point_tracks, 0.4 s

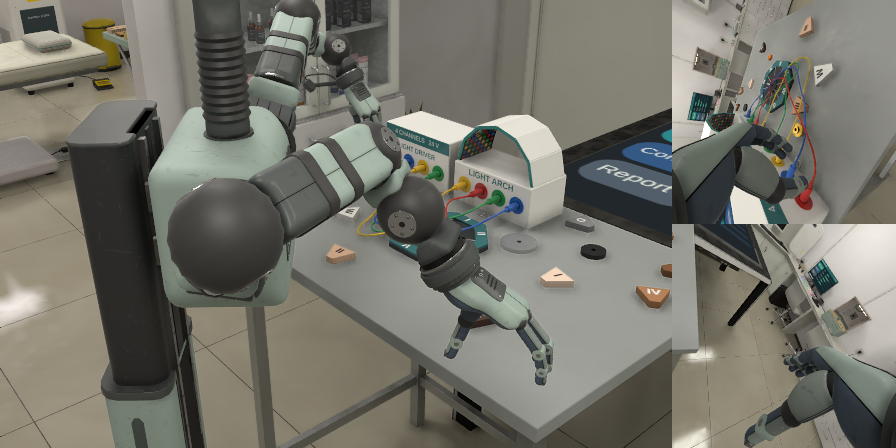R 177 149 846, 3 89 45, 95 12 -29, 81, tips 13 -10 103, 18 89 104, 3 90 105, -11 90 102. L 70 -206 1735, 18 73 65, -53 -49 69, 34, tips 13 -16 104, 20 -63 105, 5 -64 105, -8 -34 53. Base. Camera 718, -3 -89 -45
0: (502.4, 262.9, 0.792)
1: (449.6, 349.5, 0.860)
2: (541.1, 364.6, 0.831)
3: (0.013, -0.010, 0.103)
4: (0.018, 0.089, 0.104)
5: (0.003, 0.090, 0.105)
6: (-0.011, 0.090, 0.102)
10: (357.5, 88.1, 1.656)
11: (359.2, 128.0, 1.754)
12: (372.6, 137.7, 1.716)
13: (0.013, -0.016, 0.104)
14: (0.020, -0.063, 0.105)
15: (0.005, -0.064, 0.105)
16: (-0.008, -0.034, 0.053)
base: (0.000, 0.000, 0.000)

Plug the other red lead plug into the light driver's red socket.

10: (352.9, 83.0, 1.644)
11: (354.1, 123.1, 1.743)
12: (368.9, 133.8, 1.701)
13: (0.013, -0.013, 0.104)
14: (0.020, -0.066, 0.105)
15: (0.005, -0.066, 0.105)
16: (-0.008, -0.034, 0.055)
